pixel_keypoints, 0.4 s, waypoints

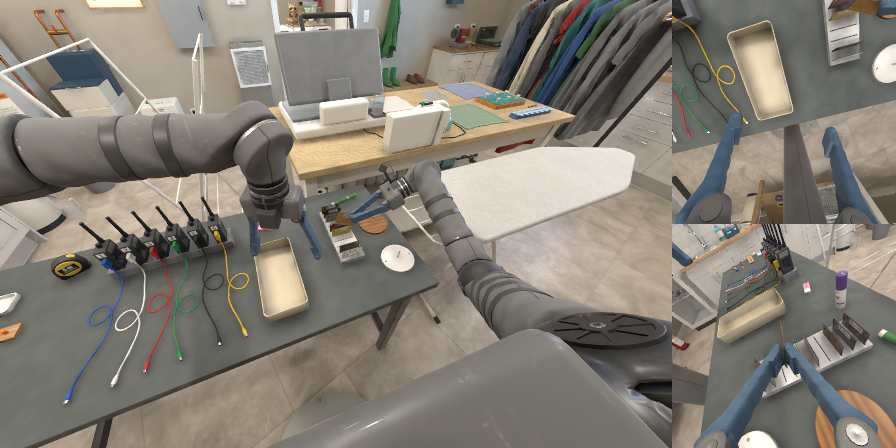R 60 -22 739, -83 50 23, -11 -56 82, 0. L -109 57 493, 0 69 72, 100 4 -4, 124. Camera 628, 0 -69 -72

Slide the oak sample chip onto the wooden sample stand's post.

R555468505519487497519483499 L439477500
